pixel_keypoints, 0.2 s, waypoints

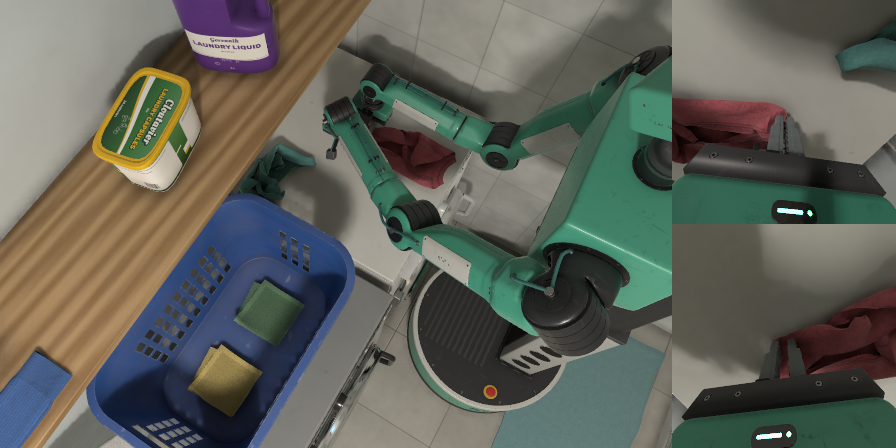R 99 -293 1599, -4 41 91, 86 49 -18, 12. L 29 -239 1557, 8 19 98, -86 -48 16, 3. Base. Camera 1403, -2 -36 -93

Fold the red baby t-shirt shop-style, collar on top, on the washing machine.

R535314502527349502534354503 L506354500506375500511378501 B500500500
